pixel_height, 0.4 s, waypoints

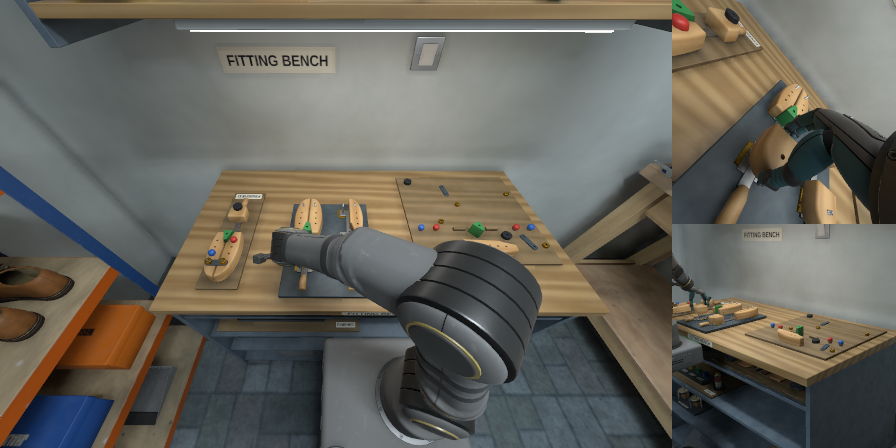R -94 547 359, 1 100 0, 5 0 100, 56, tips 13 5 105, 18 73 105, 3 74 106. Base. Head 0 49. Camera 622, 0 76 65, 100 0 0

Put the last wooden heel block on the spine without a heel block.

R301255065500503496485t501517499i500490500m500493499 E498499
